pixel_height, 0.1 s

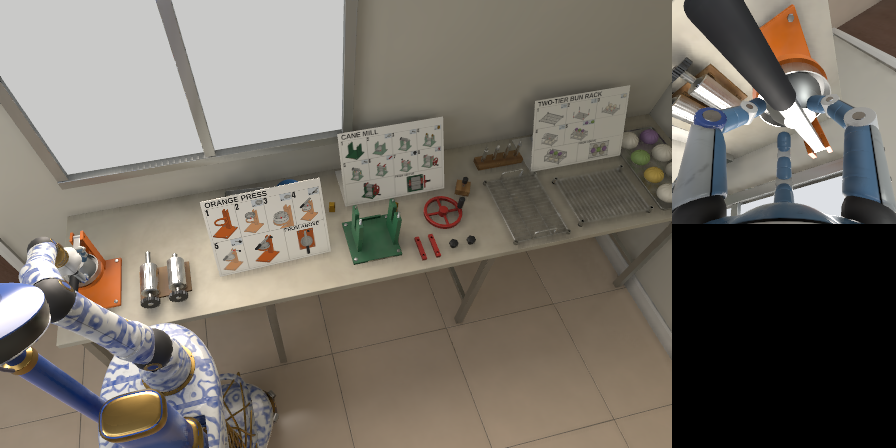R -827 1409 789, -10 95 30, -68 -28 67, 52, tips 0 -32 147, 33 19 147, -28 16 147. Base. Camera 1621, 0 83 57, 100 0 0

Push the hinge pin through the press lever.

R078268213500500500497t500500500i495497500m500500500 B500500500
